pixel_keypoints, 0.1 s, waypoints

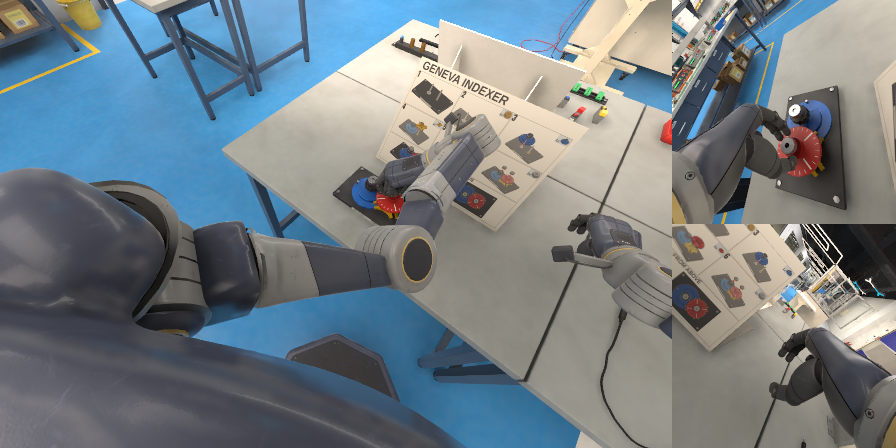R 517 38 583, 23 23 94, 39 -91 13, 43, tips 15 18 124, 24 76 125, 6 76 125, -10 40 66, -22 39 60. L 156 -89 706, 0 50 87, 98 15 -9, 33, tips 15 -23 124, 24 -70 125, 6 -70 125, -10 -40 66, -21 -39 60. Camera 661, 0 -50 -87

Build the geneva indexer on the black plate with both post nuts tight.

R777507501731543502738507500t500501500i500499500m500500500r500500500l500500500 L568400502567450502550446501t500495500i500503501m500504500r500501499l500500500
